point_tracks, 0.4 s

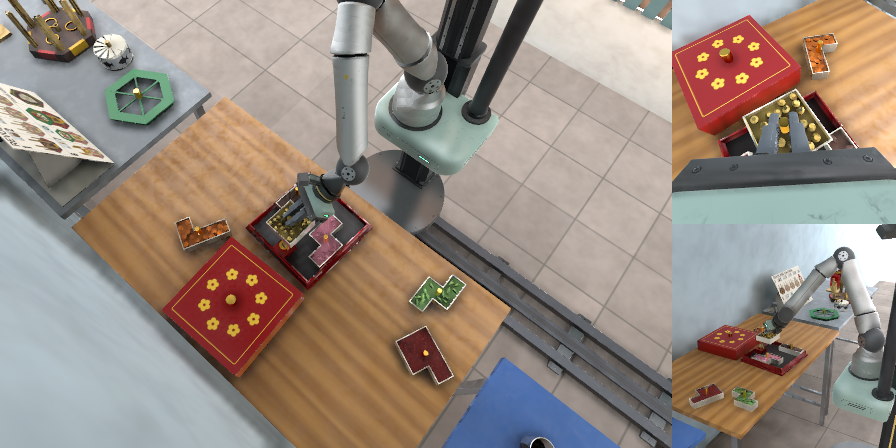R -117 -15 1087, -70 50 51, -35 -86 37, 12. Base. Camera 1141, 0 -39 -92
0: (321.0, 191.9, 1.025)
1: (291.0, 222.7, 1.081)
2: (287.1, 212.0, 1.092)
base: (0.000, 0.000, 0.000)

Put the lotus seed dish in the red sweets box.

0: (299.8, 187.9, 1.066)
1: (271.2, 215.5, 1.124)
2: (269.0, 209.0, 1.132)
